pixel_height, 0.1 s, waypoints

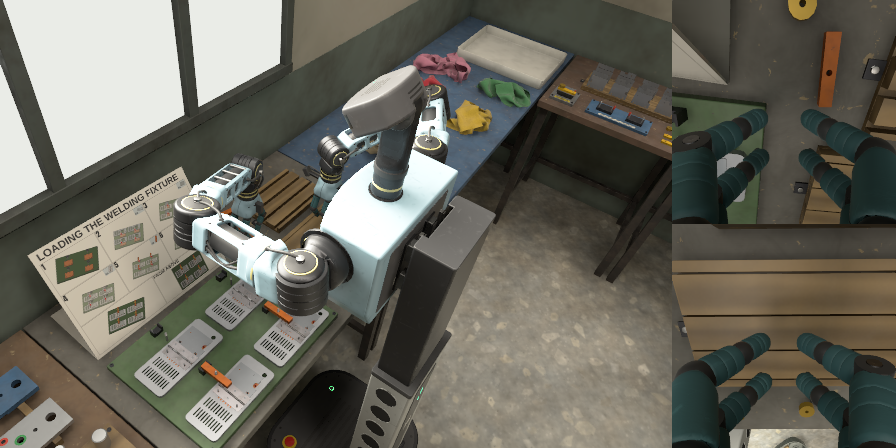R 82 1051 1104, 0 100 -1, 57 0 82, 19, tips 19 -18 131, 19 18 131, -19 18 131, -19 -18 131. L -139 1071 1030, 0 100 0, 48 0 88, 24, tips 19 20 131, 19 -20 131, -19 -20 131, -19 21 131. Base. Camera 1139, 7 70 71, 99 -10 0

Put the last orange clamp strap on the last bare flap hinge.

R325212088501500500500i500500500m500500500r500500500 L247229069500500500499t500499500i500500500m500500500r500500500 B549452500
